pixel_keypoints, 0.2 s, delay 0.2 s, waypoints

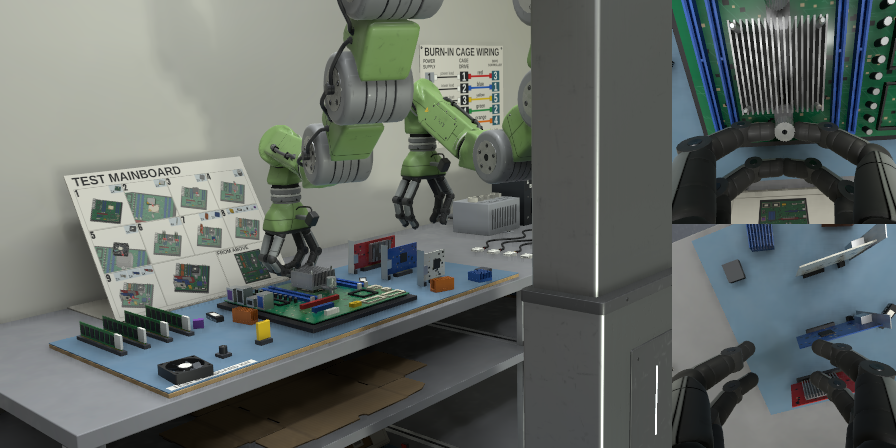R 190 -10 1720, 4 99 16, -87 11 -47, 56, tips 19 -36 146, 18 36 147, -18 36 147, -18 -36 147. L -91 103 1588, 4 98 17, -77 14 -62, 12, tips 19 14 131, 18 -14 131, -18 -5 129, -18 5 129. Base. Camera 1258, -4 -99 -16

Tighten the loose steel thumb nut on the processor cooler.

R585409500600489499573495501t500500500i500500500m500500500r500500500 L452487501451577504460574497t499482487i500529479m500523481r500477480 B500500500
